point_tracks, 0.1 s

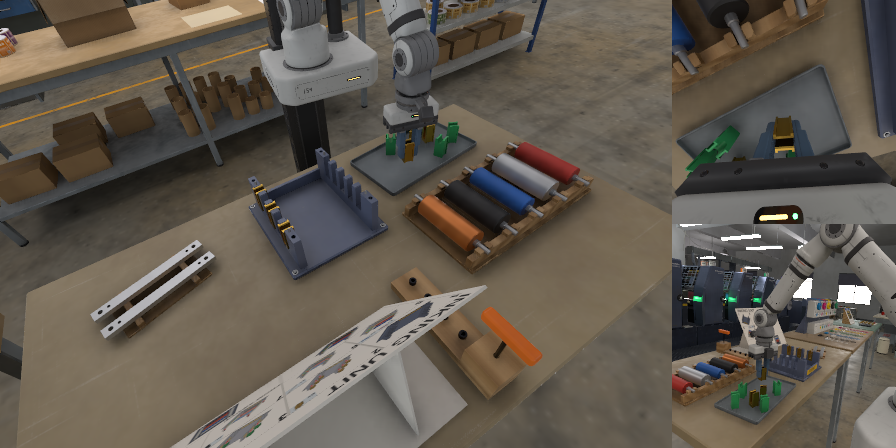R 173 -176 813, 9 67 73, -97 24 -10, 22. Base. Camera 552, -9 -68 -73
0: (410.3, 103.5, 0.725)
1: (414.9, 148.1, 0.815)
2: (398.3, 151.9, 0.811)
base: (0.000, 0.000, 0.000)

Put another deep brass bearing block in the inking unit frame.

0: (410.8, 85.5, 0.694)
1: (411.0, 134.8, 0.783)
2: (402.8, 136.8, 0.781)
